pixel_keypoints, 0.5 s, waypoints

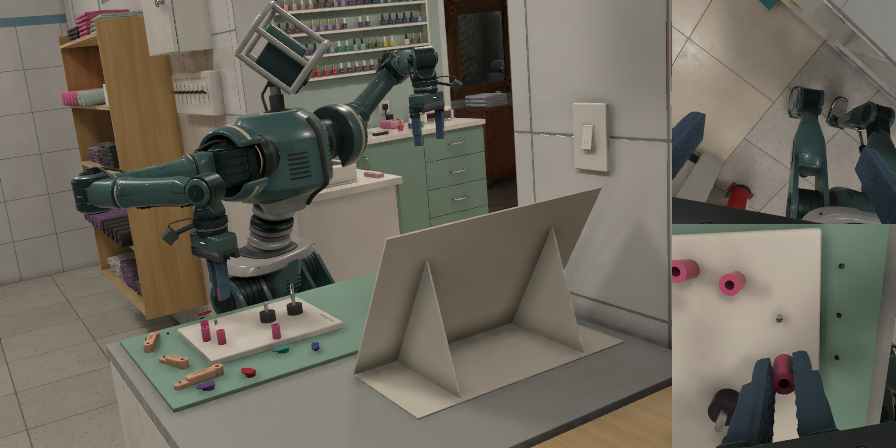R -231 135 1498, 11 97 22, -63 -11 77, 14. L 251 -231 1996, 11 97 22, -58 24 -78, 110. Base. Camera 529, -11 -97 -22

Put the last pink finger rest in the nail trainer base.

R367523493378610497374608489 L588303500 B500500500
